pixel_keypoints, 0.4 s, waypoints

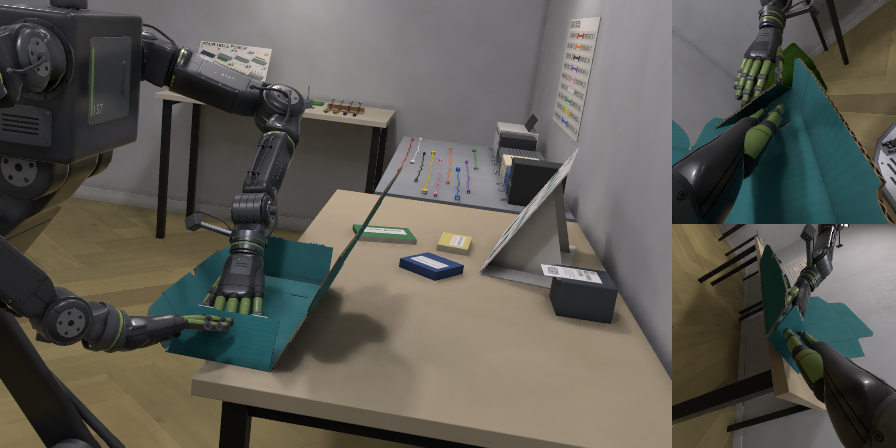R -223 227 1150, 49 82 29, 48 -53 70, 31, tips 56 104 74, 26 145 95, 4 154 101, -17 145 98, -39 120 89. L -186 189 1336, -10 97 23, 2 -23 97, 30, tips 56 -104 74, 27 -143 97, 4 -153 102, -17 -147 95, -39 -121 88. Base. Camera 1293, 11 -96 -26

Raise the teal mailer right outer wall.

R300631496335742496355712493t500500500i503498502m500500500r500500500l500502497 L395570500393660499389673511t500500501i500501501m499517515r500501501l499498497 B500500500
